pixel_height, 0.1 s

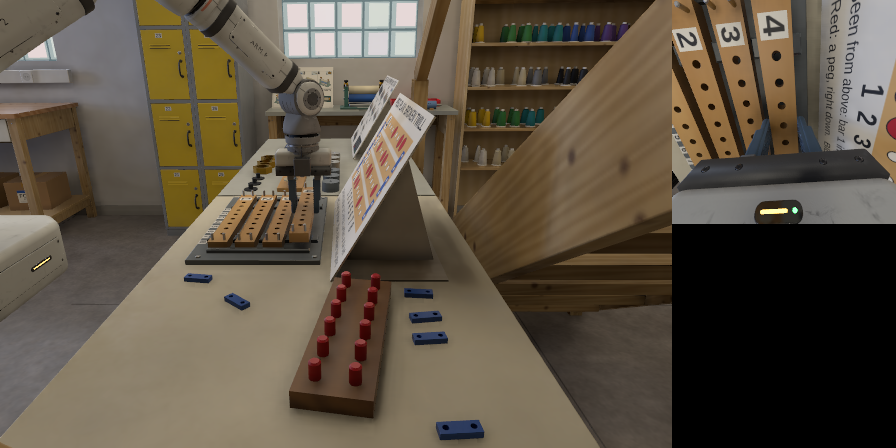R -67 301 915, 0 100 0, 100 0 -2, 36. Camera 348, 0 35 94, 100 1 0

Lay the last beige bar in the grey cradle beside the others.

R304207044500500500465
